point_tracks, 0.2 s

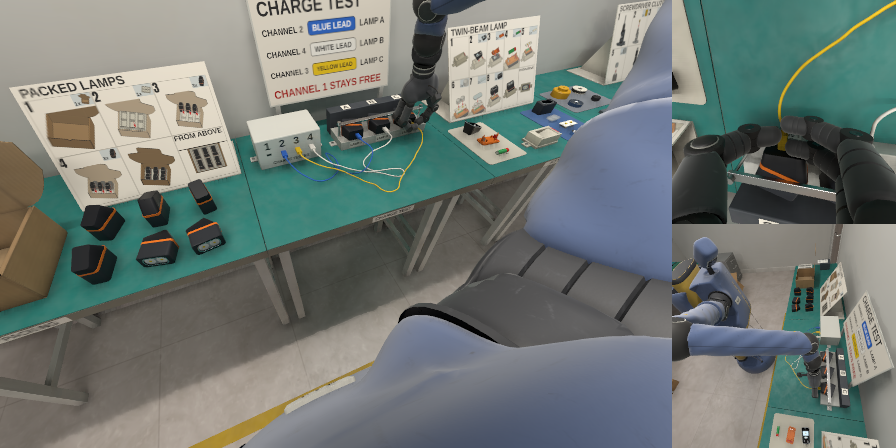R 263 -333 880, 11 50 86, -92 38 -10, 1, tips 0 -15 160, 15 5 161, -15 12 161. Base. Camera 517, 0 -64 -77
0: (418.5, 91.3, 0.777)
1: (415.4, 123.5, 0.881)
2: (409.9, 125.6, 0.879)
3: (0.000, -0.015, 0.160)
4: (0.015, 0.005, 0.161)
5: (-0.015, 0.012, 0.161)
base: (0.000, 0.000, 0.000)

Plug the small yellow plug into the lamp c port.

0: (418.2, 91.2, 0.777)
1: (415.1, 123.5, 0.881)
2: (409.8, 125.5, 0.879)
3: (0.000, -0.014, 0.157)
4: (0.015, 0.009, 0.159)
5: (-0.015, 0.012, 0.159)
